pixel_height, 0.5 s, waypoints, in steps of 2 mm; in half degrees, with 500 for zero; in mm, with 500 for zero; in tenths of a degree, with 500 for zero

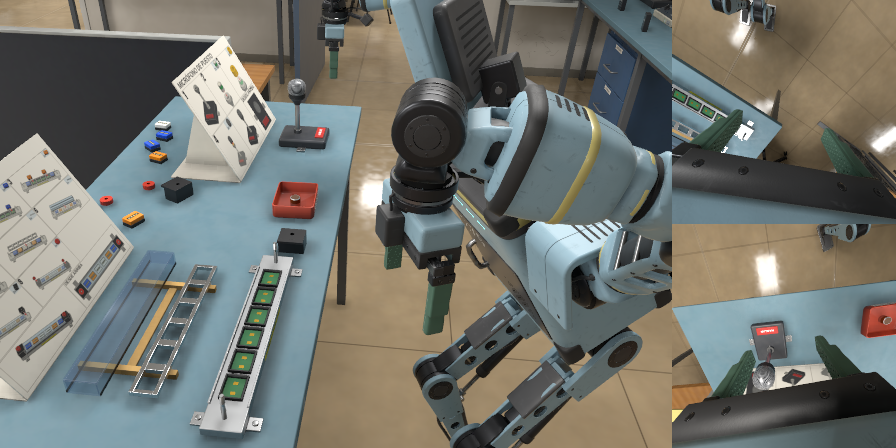R 1 495 1526, -2 100 1, 0 1 -100, 84. L 95 430 523, 0 100 0, 28 0 -96, 110. Base. Camera 1604, 1 55 84, 100 -1 0

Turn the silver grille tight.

done
